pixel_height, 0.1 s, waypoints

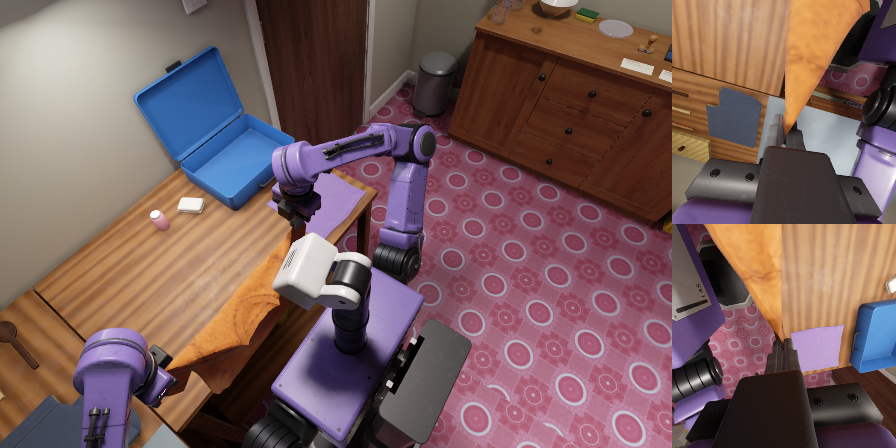R -113 722 491, -11 99 7, -83 -13 54, 2. L -341 723 139, -12 99 7, 83 14 -54, 6. Base. Camera 1085, -3 83 55, 100 3 0

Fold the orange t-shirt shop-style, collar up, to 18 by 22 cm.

R303239285498500497503 L180393284498500497496 B500500499
